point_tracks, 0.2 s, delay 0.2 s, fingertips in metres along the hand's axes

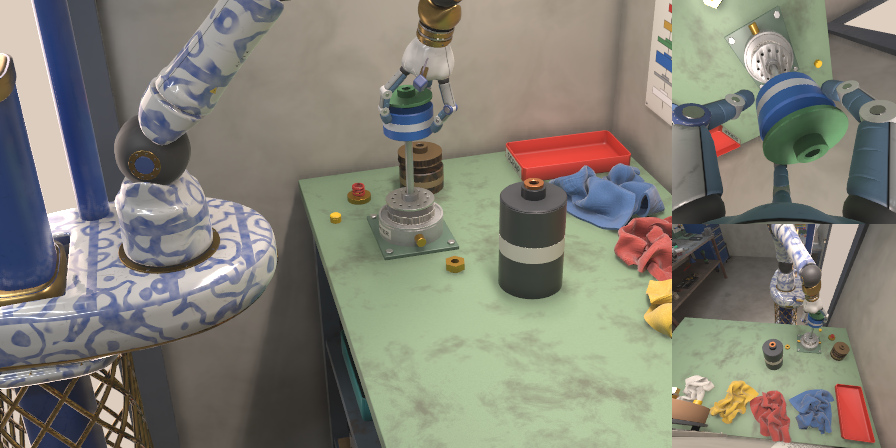R 140 -195 1694, -14 74 65, -71 -53 46, 86, tips 0 -44 146, 50 22 146, -50 22 147. Base. Camera 926, -7 -87 -49
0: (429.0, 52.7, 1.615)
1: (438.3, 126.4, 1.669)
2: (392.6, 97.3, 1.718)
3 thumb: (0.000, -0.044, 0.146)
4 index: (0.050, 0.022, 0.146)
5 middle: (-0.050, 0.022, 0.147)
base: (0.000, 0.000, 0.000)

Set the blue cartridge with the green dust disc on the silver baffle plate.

0: (432.4, 91.1, 1.644)
1: (435.4, 159.5, 1.706)
2: (397.3, 132.1, 1.745)
4 index: (0.035, 0.020, 0.146)
5 middle: (-0.035, 0.020, 0.146)
